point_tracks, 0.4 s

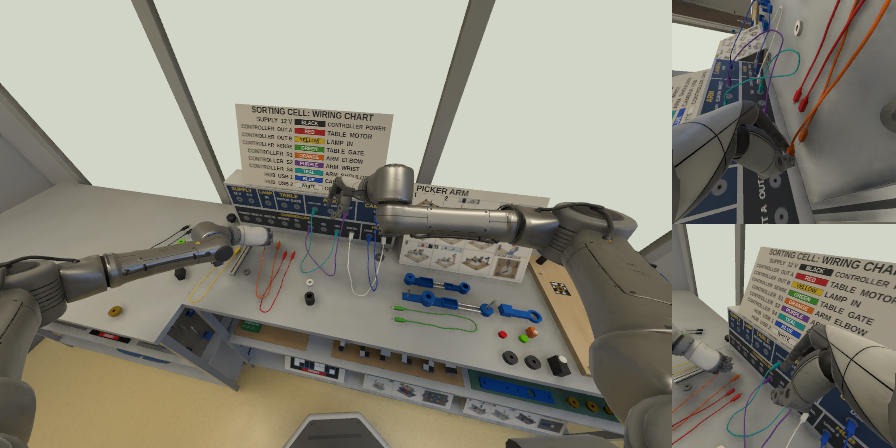R -13 -43 648, -44 61 66, -25 -79 56, 17, tips 15 27 134, 16 74 136, 7 47 81, -11 43 72. L -269 55 867, -1 1 100, -100 0 -1, 0, tips 17 -41 134, 19 -62 136, 7 -48 68, -11 -46 61. Base. Camera 1499, 0 -72 -70
0: (350.8, 177.5, 0.568)
1: (332.2, 213.2, 0.637)
2: (329.1, 203.4, 0.658)
3: (0.015, 0.027, 0.134)
4: (0.016, 0.074, 0.136)
5: (0.007, 0.047, 0.081)
6: (-0.011, 0.043, 0.072)
10: (254.4, 239.3, 0.747)
11: (262.8, 237.3, 0.867)
12: (268.0, 237.2, 0.867)
13: (0.017, -0.041, 0.134)
14: (0.019, -0.062, 0.136)
15: (0.007, -0.048, 0.068)
16: (-0.011, -0.046, 0.061)
base: (0.000, 0.000, 0.000)

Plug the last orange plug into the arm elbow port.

0: (350.8, 177.5, 0.568)
1: (332.2, 213.2, 0.637)
2: (329.0, 203.4, 0.658)
4: (0.016, 0.075, 0.135)
5: (0.007, 0.048, 0.080)
10: (244.8, 239.8, 0.657)
11: (255.3, 235.3, 0.777)
12: (261.1, 235.1, 0.777)
13: (0.020, -0.069, 0.121)
14: (0.024, -0.031, 0.121)
15: (0.007, -0.049, 0.067)
16: (-0.012, -0.046, 0.060)
